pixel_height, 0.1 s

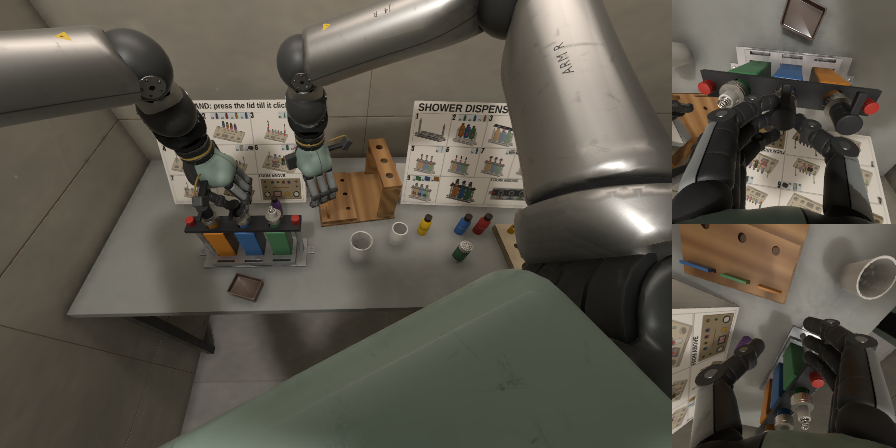R -52 499 450, 0 100 -1, 50 -1 -87, 45, tips 0 -32 145, 23 30 146, 0 30 146, -23 30 147. L -226 457 375, 10 99 5, -99 10 -3, 18, tips 0 18 144, 23 -14 145, 0 -18 146, -23 -10 144. Base. Head -26 55. Camera 667, 0 82 57, 100 0 0

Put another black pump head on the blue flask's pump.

R314189167500500500499t500500500i500500500m500500500r500500500 L234203207500500501485t500483493i500509498m500515495r500504499
